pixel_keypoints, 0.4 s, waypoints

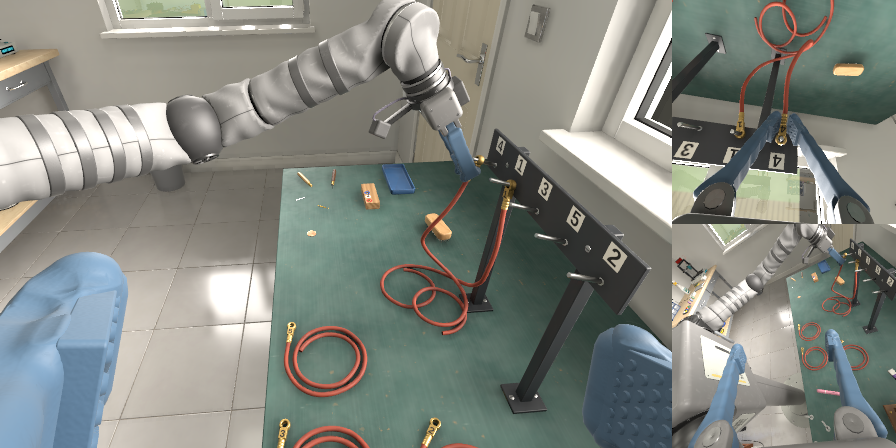R 16 35 87, -23 -5 97, 96 17 23, 124. L 223 -95 644, 54 65 54, -9 -59 80, 10. Camera 1373, -1 -81 -59

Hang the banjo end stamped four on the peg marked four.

L611337507635416501639425513
